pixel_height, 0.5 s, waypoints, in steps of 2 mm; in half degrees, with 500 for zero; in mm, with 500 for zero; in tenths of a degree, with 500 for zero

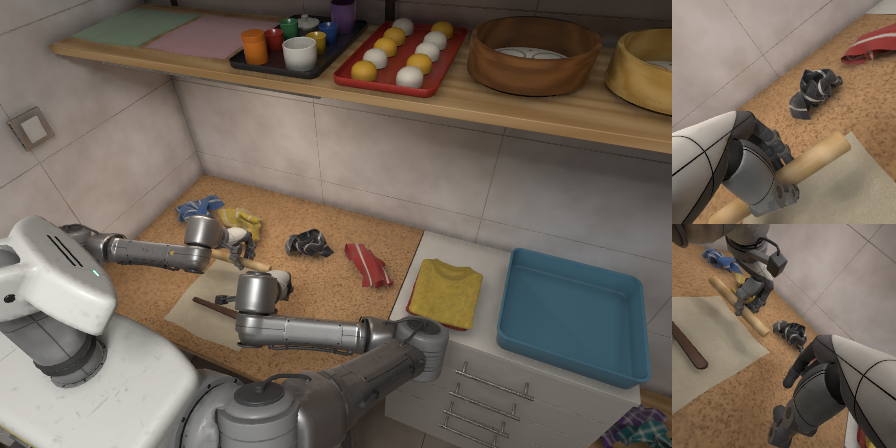R -195 854 600, 0 100 0, 12 0 99, 14, tips 16 30 122, 18 72 124, 7 47 80, -11 44 71. L -323 917 807, -2 100 -6, -37 -7 -93, 21, tips 15 -30 134, 26 -68 135, 8 -68 135, -11 -47 60. Base. Camera 1806, -4 69 72, 100 5 0

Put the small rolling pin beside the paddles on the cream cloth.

R276304476500500500499t500500500i500499500m500500500r500500499 L229283434498501501485t503478493i497511496m499512495r500500500 B500500500
